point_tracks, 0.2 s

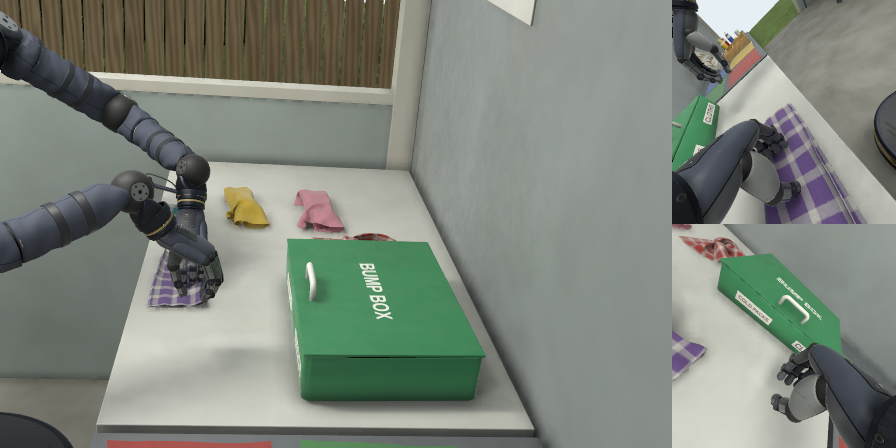R -258 119 1490, -8 92 39, 98 1 19, 21, tips 15 29 124, 21 65 125, 4 65 125, -13 66 122, -27 67 109. L -333 105 1766, -8 91 40, -6 -40 91, 52, tips 15 -14 125, 21 -81 125, 4 -80 125, -13 -81 122, -28 -82 109. Base. Camera 832, 8 -92 -39
0: (193.4, 228.2, 1.443)
1: (181.1, 288.9, 1.486)
2: (204.0, 288.7, 1.494)
3: (0.015, 0.029, 0.124)
4: (0.021, 0.065, 0.125)
5: (0.004, 0.065, 0.125)
6: (-0.013, 0.066, 0.122)
7: (-0.027, 0.067, 0.109)
10: (180.0, 220.6, 1.718)
11: (181.6, 264.4, 1.798)
12: (178.0, 279.7, 1.733)
13: (0.015, -0.014, 0.125)
14: (0.021, -0.081, 0.125)
15: (0.004, -0.080, 0.125)
16: (-0.013, -0.081, 0.122)
17: (-0.028, -0.082, 0.109)
base: (0.000, 0.000, 0.000)

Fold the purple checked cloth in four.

0: (193.4, 228.1, 1.443)
1: (181.1, 288.9, 1.486)
2: (203.9, 288.7, 1.494)
4: (0.021, 0.064, 0.125)
10: (179.7, 221.3, 1.719)
11: (181.4, 265.0, 1.799)
12: (177.8, 280.3, 1.734)
